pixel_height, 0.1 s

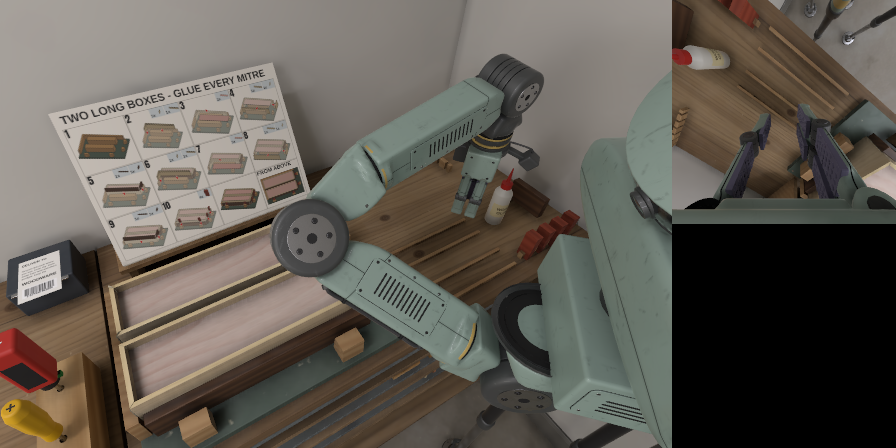R 251 494 548, 3 99 11, -40 11 -91, 34. Base. Camera 693, -1 71 70, 100 1 0

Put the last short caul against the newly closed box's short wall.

R485185203501513499500 B500500500
